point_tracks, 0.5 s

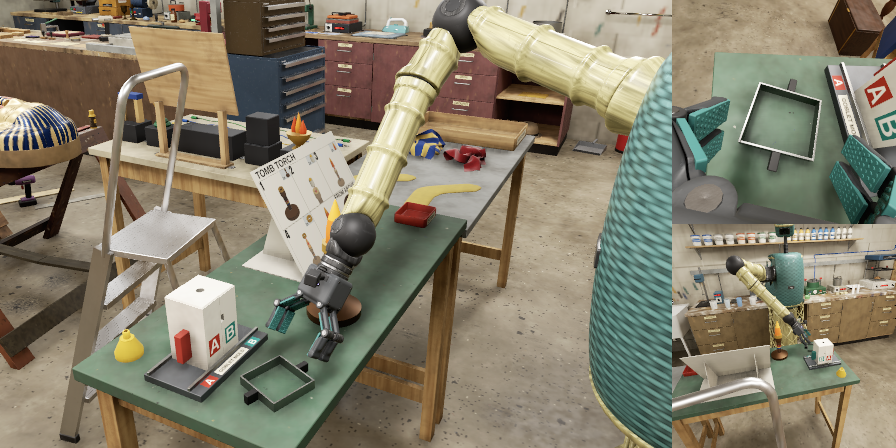R -75 223 1100, -47 88 -7, -68 -31 66, 110. Camera 733, 1 -91 -41
0: (324.6, 285.3, 1.109)
1: (317.6, 358.6, 1.057)
2: (273.1, 327.8, 1.143)

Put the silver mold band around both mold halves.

0: (318.4, 296.3, 1.106)
1: (311.0, 370.3, 1.054)
2: (266.9, 338.6, 1.140)
